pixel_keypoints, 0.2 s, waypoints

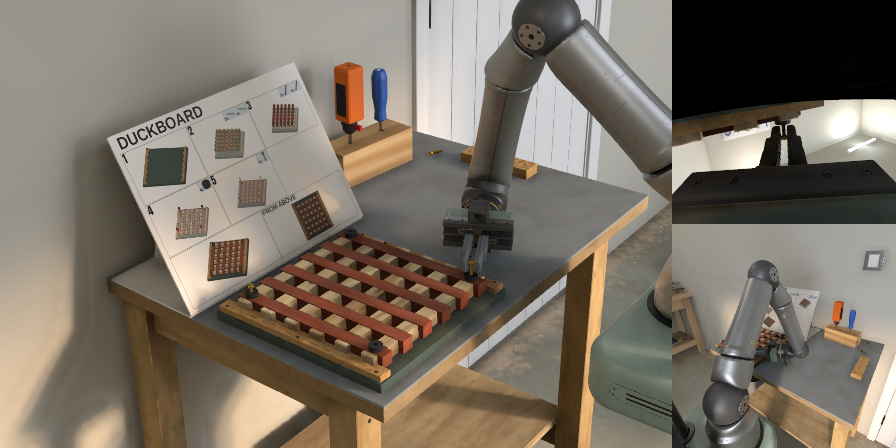R 210 60 1679, -22 54 -81, 97 7 -21, 8. Base. Camera 897, -4 -89 -46

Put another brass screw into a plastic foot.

R642496501627558500640559501
